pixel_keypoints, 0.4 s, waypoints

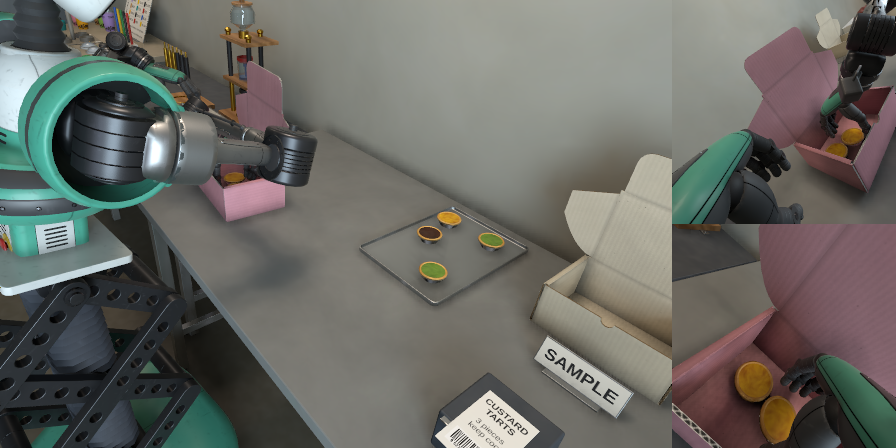R -267 -120 1178, -7 84 54, 74 -32 59, 70, tips 15 3 124, 21 88 125, 4 88 125, -13 89 122, -27 97 106. L -414 -305 1220, 23 87 43, -97 20 12, 40, tips 14 -19 124, 21 -74 125, 4 -74 125, -13 -75 121, -28 -76 109. Base. Camera 594, 5 -84 -54

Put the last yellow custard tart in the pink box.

R392323451377400450411386456t500501500i500502500m500501500r500502500l499499501 L329263500337334500357327499t500500500i500500499m500500499l500500500 B500500500
